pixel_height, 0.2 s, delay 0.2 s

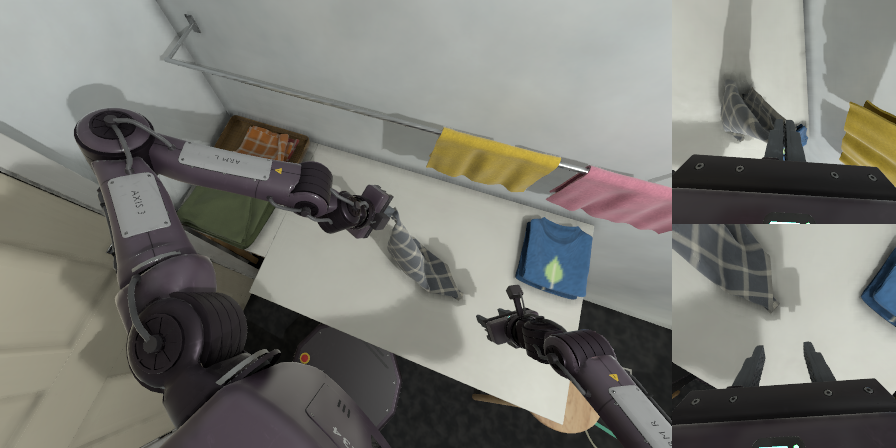R 332 861 24, -7 97 24, 96 0 27, 49. L 63 687 260, 51 81 30, 52 -57 64, 2. Base. Camera 988, -8 94 32, 100 9 0

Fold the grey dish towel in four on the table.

R471296104499484500500 L386210301500500500498 B500500500
